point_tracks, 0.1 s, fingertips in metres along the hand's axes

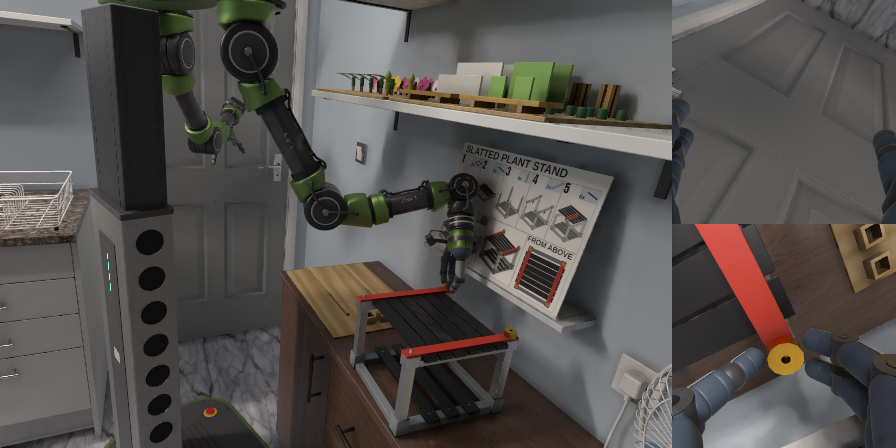R 294 150 1082, -8 91 40, -1 -40 92, 27, tips 0 -23 145, 12 22 146, -12 22 146. L -497 -315 1948, -6 68 73, -76 45 -47, 126, tips 0 75 145, 12 -74 147, -12 -74 147. Base. Camera 1471, 8 -94 -32
0: (459.2, 239.7, 1.035)
1: (452.2, 286.8, 1.061)
2: (447.5, 277.0, 1.104)
3 thumb: (0.000, -0.023, 0.145)
4 index: (0.012, 0.022, 0.146)
5 middle: (-0.012, 0.022, 0.146)
10: (223.6, 132.8, 1.860)
11: (212.9, 160.5, 1.913)
12: (240.9, 148.7, 1.982)
13 thumb: (0.000, 0.075, 0.145)
14 index: (0.012, -0.074, 0.147)
15 middle: (-0.012, -0.074, 0.147)
base: (0.000, 0.000, 0.000)

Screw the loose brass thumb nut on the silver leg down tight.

0: (461.3, 239.5, 1.037)
1: (457.3, 286.4, 1.064)
2: (443.1, 277.2, 1.100)
3 thumb: (0.000, -0.021, 0.145)
4 index: (0.012, 0.021, 0.146)
5 middle: (-0.012, 0.021, 0.146)
10: (223.6, 132.8, 1.860)
11: (212.9, 160.5, 1.913)
12: (240.9, 148.8, 1.982)
